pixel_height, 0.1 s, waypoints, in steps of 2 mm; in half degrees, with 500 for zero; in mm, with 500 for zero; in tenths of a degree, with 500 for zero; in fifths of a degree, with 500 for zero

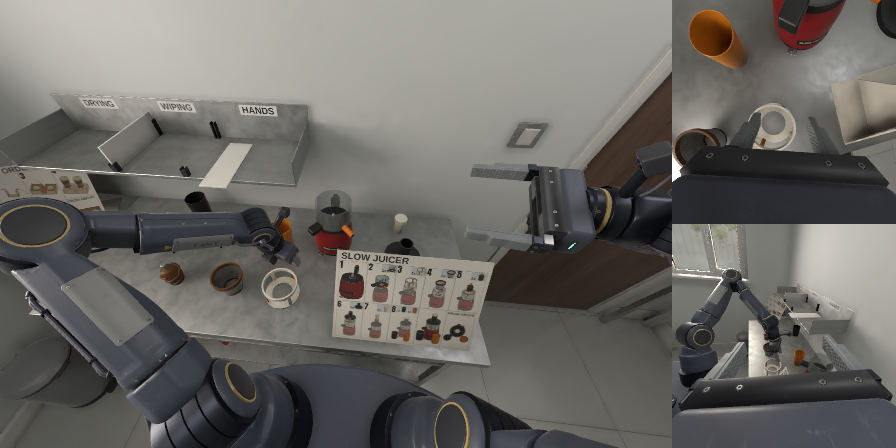R 213 251 271, -92 16 36, 33 -19 92, 110. L -151 631 420, 13 96 26, 89 0 -47, 66. Base. Head 6 48. Camera 1598, 0 75 66, 100 0 0

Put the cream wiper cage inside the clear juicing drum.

R477199674 L276272460498517500500 B500500500
